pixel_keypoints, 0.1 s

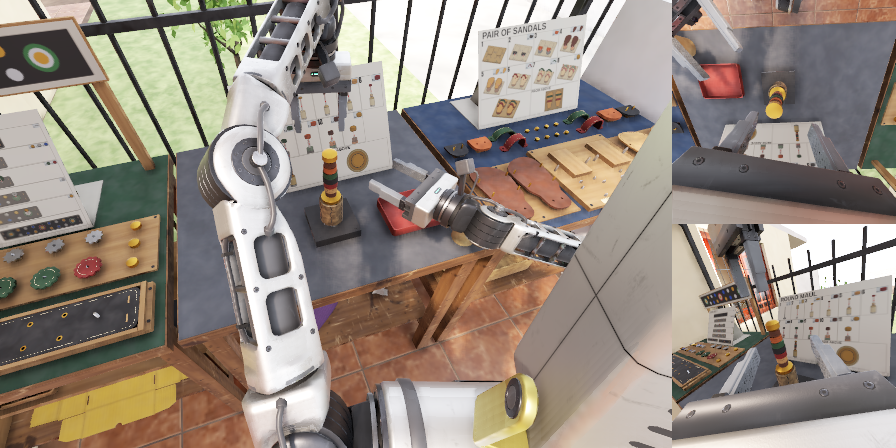R 102 -97 640, -76 -49 42, 65 -59 47, 71. L -31 -188 605, 1 63 77, -100 4 -2, 70. Base. Camera 666, -1 -63 -77

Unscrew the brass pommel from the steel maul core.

R602469505 L481252504 B500500500
